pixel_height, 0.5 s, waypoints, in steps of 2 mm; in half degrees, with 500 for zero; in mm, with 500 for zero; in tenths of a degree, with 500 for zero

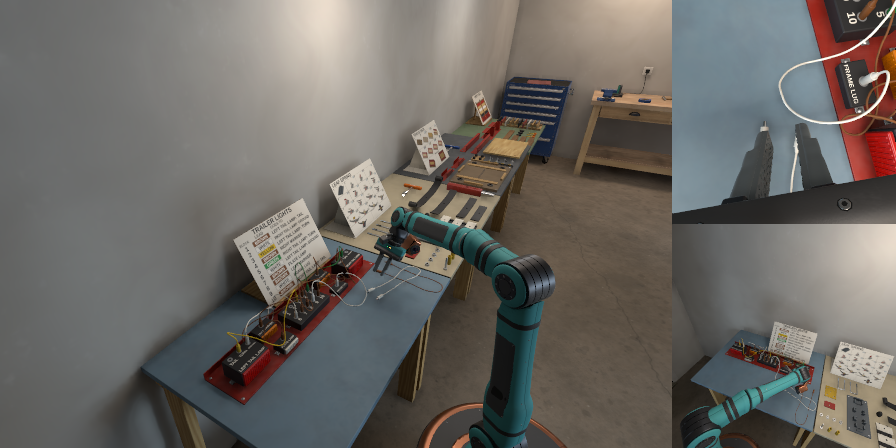R 156 915 1238, -42 87 -26, -81 -23 54, 23. Base. Camera 1859, -1 49 87, 100 1 0

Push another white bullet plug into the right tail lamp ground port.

R390272455457523503500 B501501500
